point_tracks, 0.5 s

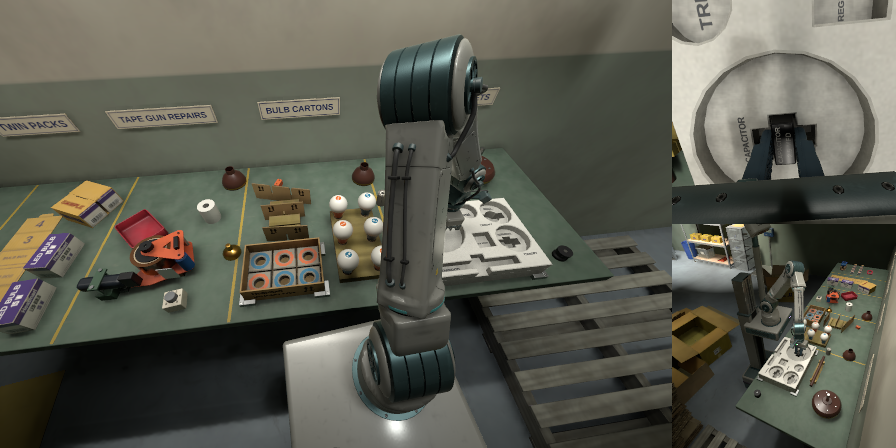R 297 20 772, -1 62 79, 12 78 -61, 21. Base. Camera 668, 0 -62 -79
0: (447.5, 202.8, 0.677)
1: (431.1, 224.4, 0.785)
2: (436.0, 235.3, 0.759)
base: (0.000, 0.000, 0.000)

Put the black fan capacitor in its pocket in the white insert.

0: (445.4, 207.0, 0.691)
1: (429.6, 228.1, 0.797)
2: (434.1, 238.2, 0.773)
